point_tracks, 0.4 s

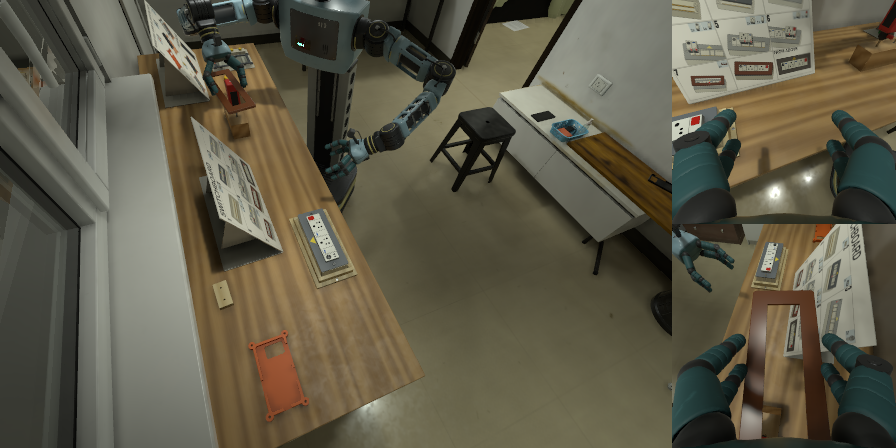R -344 -443 1033, 29 91 31, -84 39 -37, 79, tips 19 -48 131, 19 48 131, -19 50 131, -19 -50 131. L -16 -216 1110, -89 29 36, -4 -82 57, 99, tips 19 58 131, 19 -58 131, -19 -58 131, -19 58 131. Base. Camera 933, 9 -57 -81
0: (212.7, 45.0, 0.995)
1: (242.5, 81.6, 1.051)
2: (212.8, 89.0, 1.015)
3: (0.019, -0.048, 0.131)
4: (0.019, 0.048, 0.131)
5: (-0.019, 0.050, 0.131)
6: (-0.019, -0.050, 0.131)
10: (362.3, 147.5, 1.067)
11: (329.9, 148.7, 1.145)
12: (331.0, 173.2, 1.076)
13: (0.019, 0.058, 0.131)
14: (0.019, -0.058, 0.131)
15: (-0.019, -0.058, 0.131)
16: (-0.019, 0.058, 0.131)
base: (0.000, 0.000, 0.000)

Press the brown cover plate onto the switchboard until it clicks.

0: (217.1, 48.1, 0.987)
1: (246.8, 84.7, 1.056)
2: (218.0, 93.1, 1.018)
5: (-0.019, 0.006, 0.125)
6: (-0.019, -0.007, 0.125)
10: (362.3, 147.5, 1.068)
11: (329.9, 148.7, 1.144)
12: (331.0, 173.1, 1.076)
15: (-0.019, -0.059, 0.131)
16: (-0.019, 0.059, 0.131)
